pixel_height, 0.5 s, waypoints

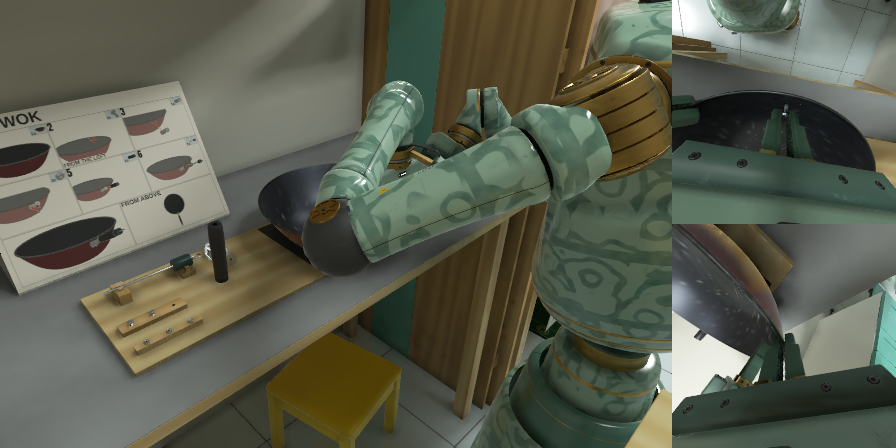R 174 438 845, -52 72 -46, 83 55 -7, 5. L 97 447 769, 1 100 -1, -75 0 -66, 8. Base. Camera 537, 0 50 87, 100 -1 0

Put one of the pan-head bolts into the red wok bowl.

R425201098500500499495 L387226087500501501492 B500500499
